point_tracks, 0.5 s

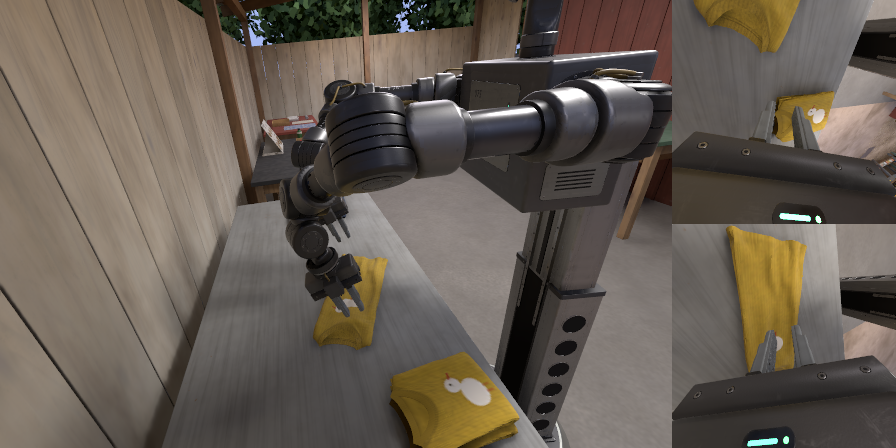R 22 38 1001, 45 79 42, 89 -42 -17, 22. L 37 187 703, 46 78 42, 89 -43 -17, 25. Base. Camera 680, -9 -89 -45
0: (324.2, 204.1, 0.951)
1: (335.8, 237.5, 1.005)
2: (347.7, 232.0, 0.998)
10: (326.6, 267.8, 0.652)
11: (360.7, 302.8, 0.699)
12: (342.8, 310.4, 0.706)
base: (0.000, 0.000, 0.000)

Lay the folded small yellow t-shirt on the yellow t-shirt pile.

0: (324.2, 205.9, 0.949)
1: (331.0, 241.3, 1.002)
2: (347.9, 232.2, 1.007)
10: (336.7, 262.1, 0.675)
11: (368.3, 293.6, 0.733)
12: (345.3, 306.6, 0.729)
